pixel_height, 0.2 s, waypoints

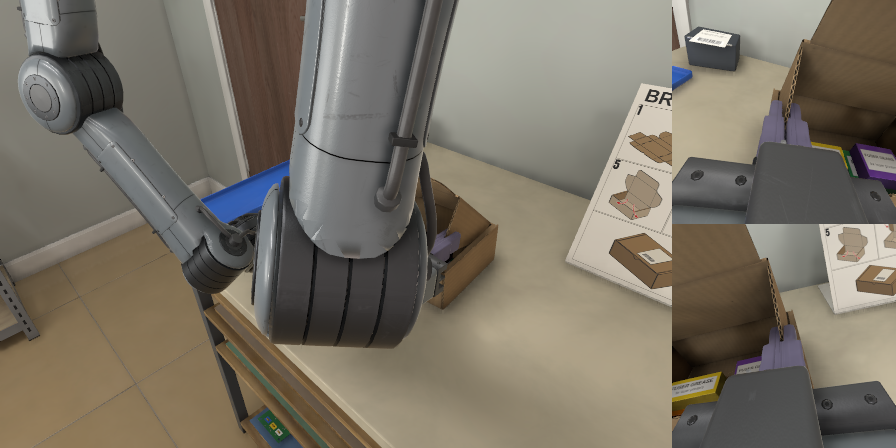R 131 453 589, 72 9 68, 68 5 -73, 2. L -15 452 738, 68 9 72, 73 -3 -68, 6. Base. Camera 560, -5 57 82, 100 8 0

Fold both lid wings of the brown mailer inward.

R448241107499501499510 L348195108500500500494 B500500500
